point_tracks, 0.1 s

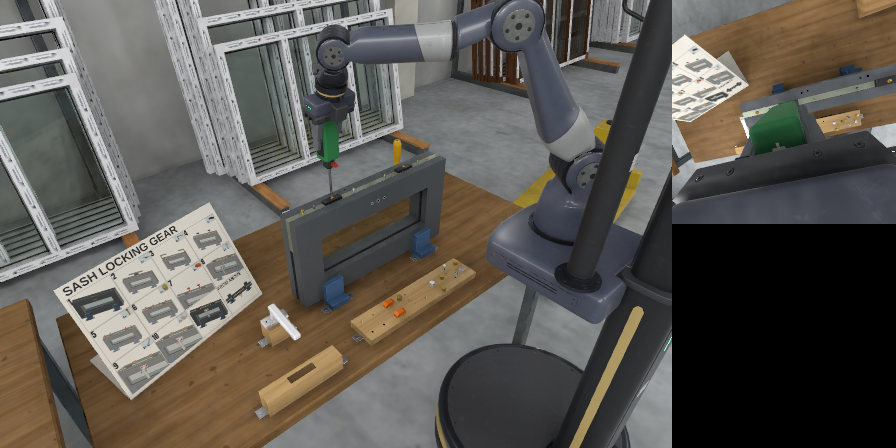R -23 -196 1039, -9 69 72, 78 -40 48, 42. Base. Camera 1629, -6 -82 -57
0: (329.2, 93.6, 0.953)
1: (314.5, 143.7, 1.024)
2: (335.3, 135.4, 1.054)
base: (0.000, 0.000, 0.000)

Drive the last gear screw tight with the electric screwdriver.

0: (329.7, 89.8, 0.948)
1: (316.5, 140.0, 1.021)
2: (333.4, 132.8, 1.047)
